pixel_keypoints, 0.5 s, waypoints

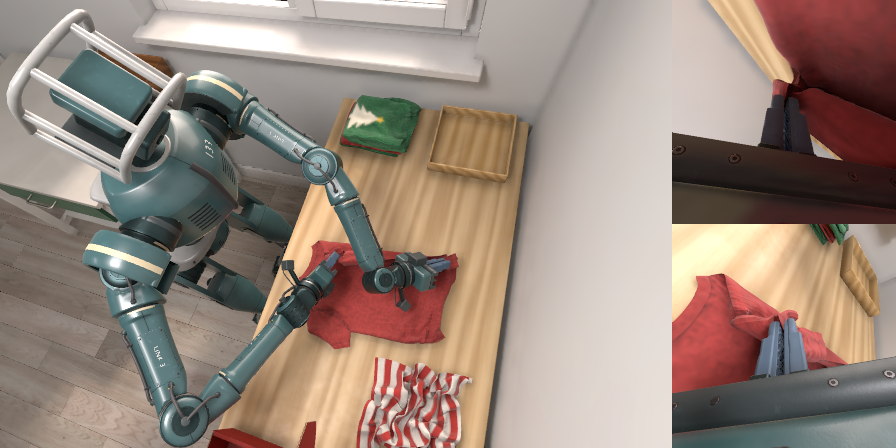R -7 92 1045, 44 -53 72, 49 -53 -69, 3. L 282 104 1014, 88 -15 46, -48 -40 78, 3. Base. Camera 1045, -14 -42 -89

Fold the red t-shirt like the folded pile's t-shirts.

R477587510496546506500543511 L570568502604553498608558505 B500500500
